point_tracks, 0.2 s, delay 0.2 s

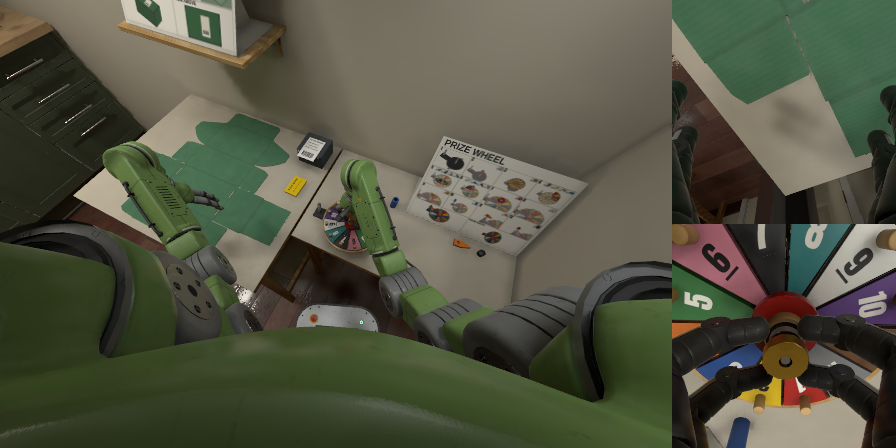R 61 -17 806, 1 43 90, -77 -57 28, 16, tips 18 -16 130, 18 16 131, -18 16 131, -18 -16 131. L -455 -30 730, 0 43 90, 81 -53 25, 126, tips 18 74 147, 18 -74 147, -18 -74 147, -18 74 147. Base. Camera 793, 0 -43 -90
0: (354.2, 201.0, 0.698)
1: (355.9, 221.2, 0.801)
2: (348.0, 215.5, 0.811)
3: (0.018, -0.016, 0.130)
4: (0.018, 0.016, 0.131)
5: (-0.018, 0.016, 0.131)
6: (-0.018, -0.016, 0.131)
10: (170.9, 193.8, 0.621)
11: (216.5, 202.6, 0.748)
12: (173.0, 225.8, 0.711)
13: (0.018, 0.074, 0.147)
14: (0.018, -0.074, 0.147)
15: (-0.018, -0.074, 0.147)
16: (-0.018, 0.074, 0.147)
base: (0.000, 0.000, 0.000)

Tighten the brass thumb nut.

0: (354.4, 201.1, 0.698)
1: (356.8, 217.2, 0.808)
2: (347.1, 219.3, 0.805)
3: (0.018, -0.017, 0.130)
